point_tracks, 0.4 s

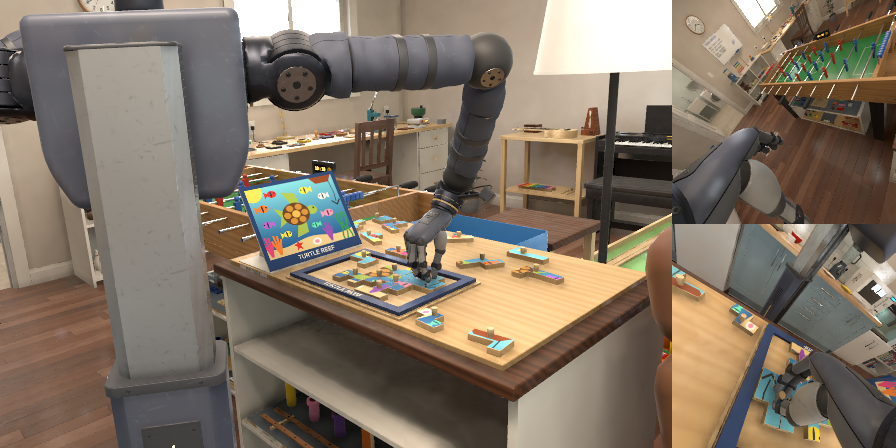R 198 106 1236, 7 97 23, -86 17 -49, 5, tips 15 37 125, 24 57 125, 7 57 125, -10 40 63, -22 39 57. L -577 -237 1357, 5 97 25, 16 24 -96, 96, tips 15 12 123, 21 -106 124, 4 -106 125, -13 -107 122, -28 -104 102. Base. Camera 473, -5 -97 -25
0: (426.7, 218.2, 1.208)
1: (432.9, 271.7, 1.242)
2: (423.6, 274.3, 1.230)
3: (0.015, 0.037, 0.125)
4: (0.024, 0.057, 0.125)
5: (0.007, 0.057, 0.125)
6: (-0.010, 0.040, 0.063)
7: (-0.022, 0.039, 0.057)
10: (79.5, 68.5, 1.327)
11: (81.6, 123.5, 1.302)
12: (94.0, 119.8, 1.413)
13: (0.015, 0.012, 0.123)
14: (0.021, -0.106, 0.124)
15: (0.004, -0.106, 0.125)
16: (-0.013, -0.107, 0.122)
17: (-0.028, -0.104, 0.102)
base: (0.000, 0.000, 0.000)

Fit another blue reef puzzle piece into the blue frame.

0: (427.1, 212.8, 1.206)
1: (435.0, 266.1, 1.242)
2: (422.1, 269.6, 1.225)
3: (0.015, 0.031, 0.125)
4: (0.024, 0.063, 0.125)
5: (0.007, 0.062, 0.125)
6: (-0.010, 0.041, 0.063)
7: (-0.021, 0.039, 0.057)
10: (79.7, 68.4, 1.327)
11: (81.7, 123.5, 1.302)
12: (94.1, 119.7, 1.413)
